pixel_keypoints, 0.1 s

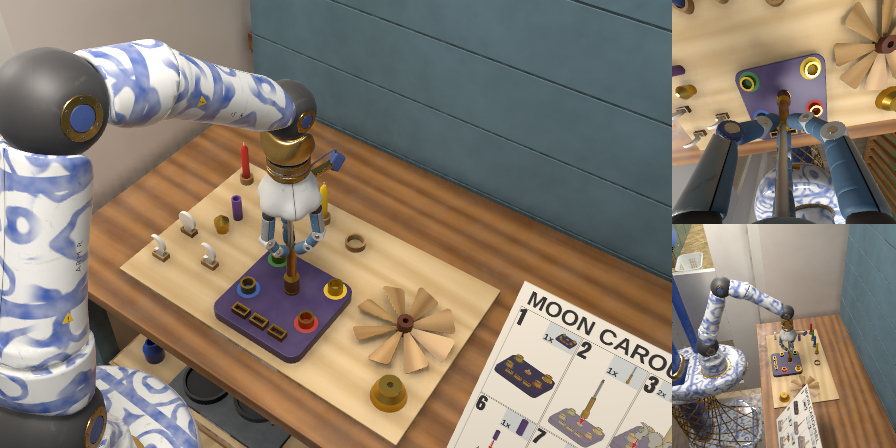R -68 30 1049, -3 69 72, 23 71 -67, 11, tips 0 -14 147, 11 6 147, -11 6 146. Camera 921, 3 -69 -72

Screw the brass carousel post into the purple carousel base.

R453441502455521498453535505t500510495i487492493m510490493
